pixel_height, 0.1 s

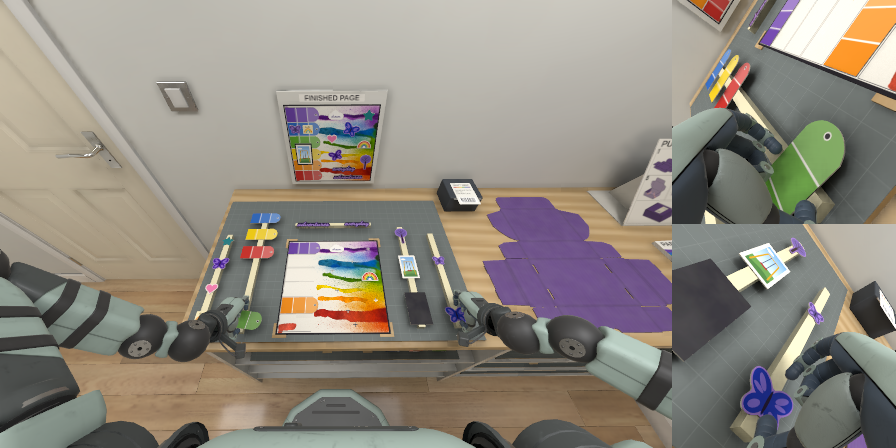R 323 640 228, 0 100 -1, 0 1 100, 24, tips 14 14 91, 13 65 92, 5 36 62, -8 34 56. L -250 657 220, 0 100 1, -12 1 -99, 31, tips 12 -9 93, 13 -68 94, 5 -37 62, -8 -34 55. Base. Head 0 50. Camera 684, 0 76 65, 100 0 0

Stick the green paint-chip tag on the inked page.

R457313043500500500499t500500500i500499500m500500500r500500500 L242319023500501499495t501495499i501504498m500500499r500500499 B500500500
